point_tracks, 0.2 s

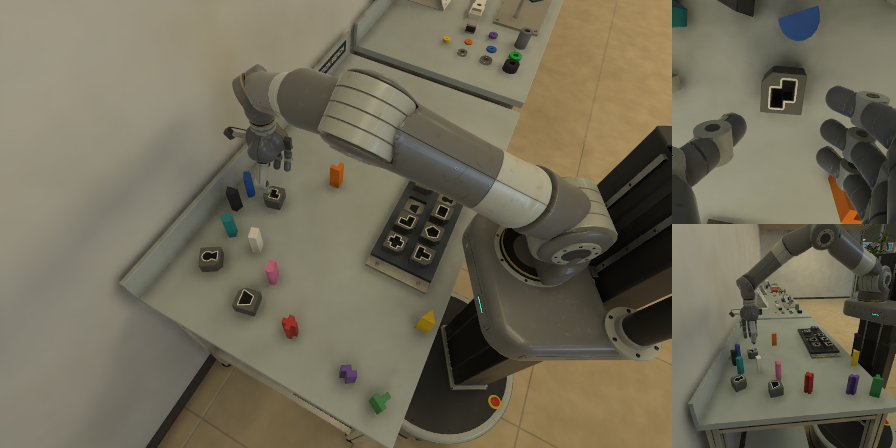R -175 -134 1018, -4 52 85, 22 -83 52, 64, tips 0 -45 176, 30 43 178, 0 42 178, -30 43 178. Base. Camera 927, 3 -52 -85
0: (265.5, 142.9, 0.916)
1: (266.0, 185.8, 0.997)
2: (275.5, 162.5, 1.040)
3: (0.000, -0.045, 0.176)
4: (0.030, 0.043, 0.178)
5: (0.000, 0.042, 0.178)
6: (-0.030, 0.043, 0.178)
base: (0.000, 0.000, 0.000)

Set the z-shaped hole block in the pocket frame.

0: (265.7, 143.0, 0.917)
1: (266.2, 185.9, 0.997)
2: (275.7, 162.5, 1.041)
